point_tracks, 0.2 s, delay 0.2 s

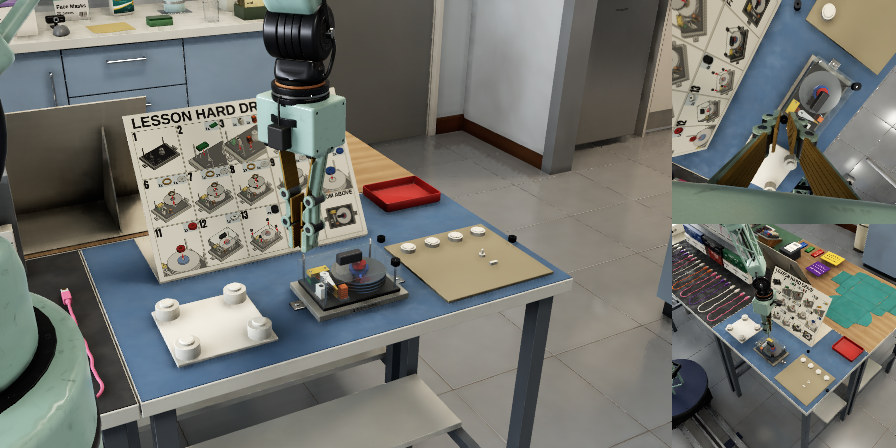R -55 18 1239, 0 90 44, 78 28 -56, 14. Base. Camera 665, 0 -90 -44
0: (301.1, 167.2, 1.186)
1: (294.8, 230.8, 1.248)
2: (310.0, 236.6, 1.229)
base: (0.000, 0.000, 0.000)

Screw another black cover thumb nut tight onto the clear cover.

0: (302.1, 170.3, 1.188)
1: (298.3, 234.9, 1.247)
2: (307.3, 238.4, 1.235)
